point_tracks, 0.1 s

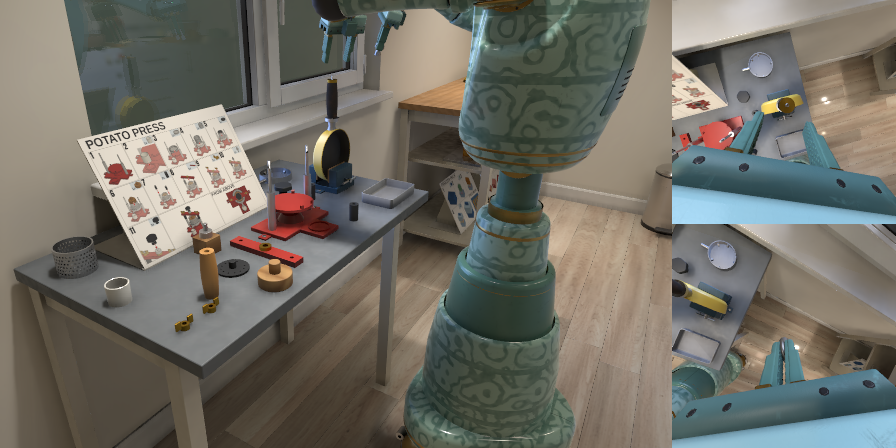R 136 -555 1573, -28 76 58, -9 -62 78, 5. L 1 -450 1363, -19 73 66, 87 -20 46, 55. Base. Camera 1312, 1 -91 -42
0: (391.9, 5.5, 1.503)
1: (379.2, 46.0, 1.563)
2: (377.9, 43.1, 1.583)
10: (344.1, 11.5, 1.284)
11: (347.2, 55.6, 1.380)
12: (323.1, 56.8, 1.345)
base: (0.000, 0.000, 0.000)

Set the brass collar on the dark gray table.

0: (391.9, 5.5, 1.502)
1: (379.0, 45.7, 1.565)
2: (378.0, 43.4, 1.580)
10: (342.2, 13.8, 1.293)
11: (345.8, 57.1, 1.391)
12: (321.7, 58.6, 1.357)
